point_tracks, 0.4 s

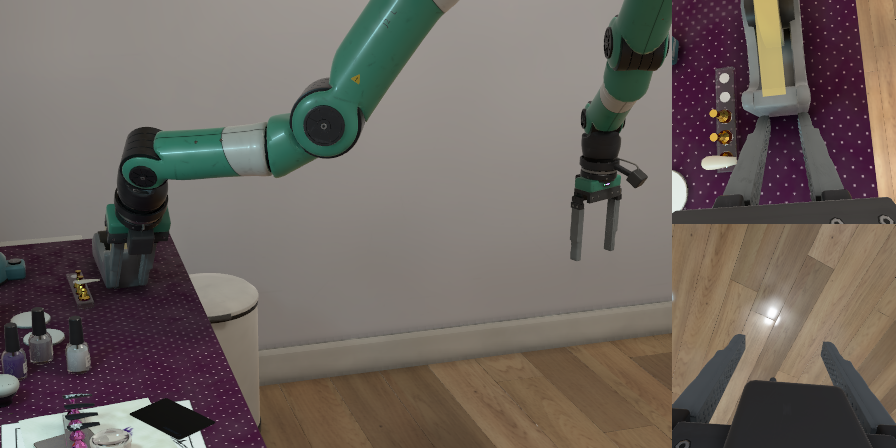R 470 45 2032, 0 95 32, 80 -19 56, 80. L -294 75 1577, -23 65 73, 94 -4 33, 29. Base. Camera 1344, 0 -95 -32
0: (596.7, 184.7, 1.994)
1: (573.1, 253.2, 2.004)
2: (610.0, 242.2, 2.061)
10: (136.7, 220.5, 1.490)
11: (145.3, 274.6, 1.585)
12: (110.9, 276.5, 1.569)
base: (0.000, 0.000, 0.000)

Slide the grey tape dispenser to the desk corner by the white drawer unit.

0: (596.5, 184.4, 1.995)
1: (572.9, 252.9, 2.005)
2: (609.7, 242.0, 2.061)
10: (130.6, 206.7, 1.545)
11: (138.5, 259.2, 1.640)
12: (105.2, 261.1, 1.623)
